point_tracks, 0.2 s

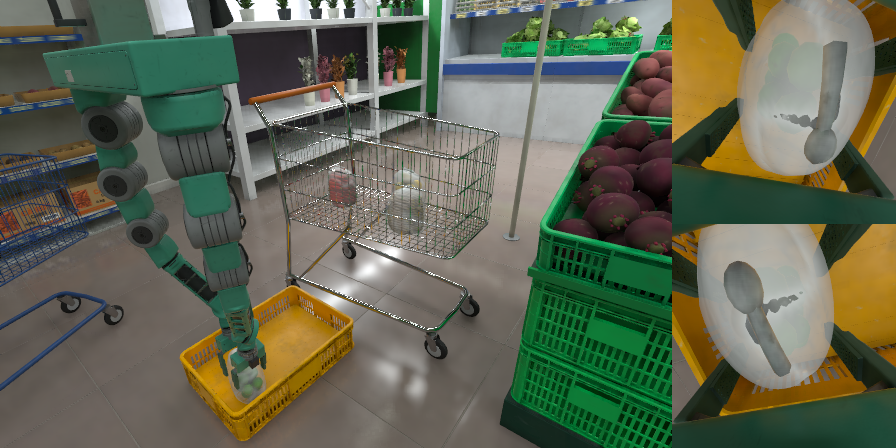R -310 547 1342, -6 83 55, 69 -37 62, 104. L -364 526 1394, 13 95 28, -70 29 -66, 104. Base. Camera 1220, -7 -89 -45
0: (246.9, 352.9, 1.276)
1: (234.6, 385.0, 1.304)
2: (263.2, 363.8, 1.381)
10: (231.4, 335.2, 1.361)
11: (223.4, 372.0, 1.354)
12: (252.1, 354.3, 1.435)
base: (0.000, 0.000, 0.000)

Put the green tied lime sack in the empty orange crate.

0: (247.6, 351.8, 1.268)
1: (235.3, 384.1, 1.296)
2: (264.0, 362.7, 1.373)
10: (229.8, 332.4, 1.362)
11: (221.7, 369.1, 1.355)
12: (250.5, 351.6, 1.436)
